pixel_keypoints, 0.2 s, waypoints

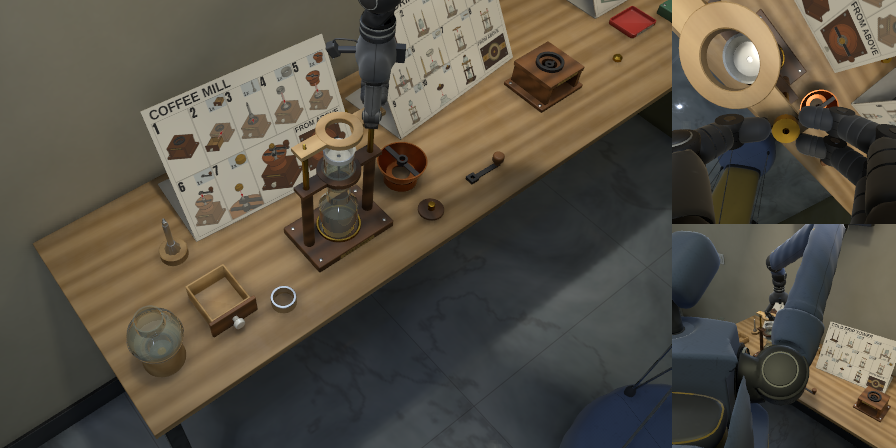R 68 -211 1353, 0 60 80, 9 -80 60, 25, tips 0 -24 159, 15 23 160, -15 23 160. Base. Camera 2059, 0 -59 -81

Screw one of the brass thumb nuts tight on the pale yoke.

R539254500540343499531315501t500500500i500500500m500501500 B500500500
